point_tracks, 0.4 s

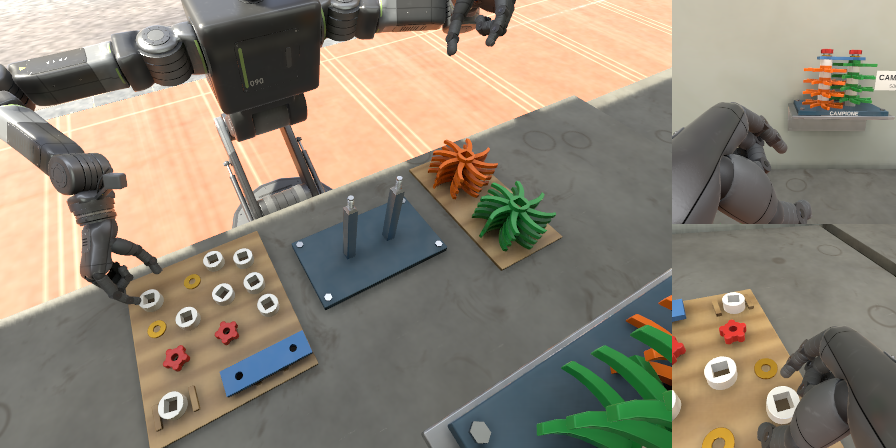R -361 113 629, 49 63 61, -27 77 -58, 32, tips 15 14 124, 15 78 125, 7 44 74, -10 40 66, -22 39 59. L 223 -297 546, -27 96 2, -61 -19 77, 34, tips 15 -12 125, 15 -79 126, 6 -43 74, -10 -40 66, -21 -39 60. Base. Camera 626, -1 -60 -80
0: (82.9, 245.7, 0.556)
1: (151.4, 271.1, 0.644)
2: (134.7, 295.4, 0.614)
3: (0.015, 0.014, 0.124)
4: (0.015, 0.078, 0.125)
5: (0.007, 0.044, 0.074)
6: (-0.010, 0.040, 0.066)
7: (-0.022, 0.039, 0.059)
10: (491.7, -30.8, 0.543)
11: (456.5, 44.8, 0.567)
12: (487.3, 37.2, 0.525)
13: (0.015, -0.012, 0.125)
14: (0.015, -0.079, 0.126)
15: (0.006, -0.043, 0.074)
16: (-0.010, -0.040, 0.066)
17: (-0.021, -0.039, 0.060)
base: (0.000, 0.000, 0.000)

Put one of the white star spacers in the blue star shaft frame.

0: (82.3, 247.3, 0.560)
1: (150.6, 272.0, 0.649)
2: (133.4, 297.0, 0.618)
3: (0.015, 0.013, 0.124)
4: (0.015, 0.080, 0.125)
6: (-0.010, 0.040, 0.067)
7: (-0.021, 0.039, 0.059)
10: (491.9, -30.7, 0.543)
11: (456.9, 44.9, 0.566)
12: (487.4, 37.3, 0.525)
13: (0.015, -0.014, 0.125)
14: (0.016, -0.081, 0.125)
15: (0.006, -0.043, 0.075)
16: (-0.010, -0.040, 0.067)
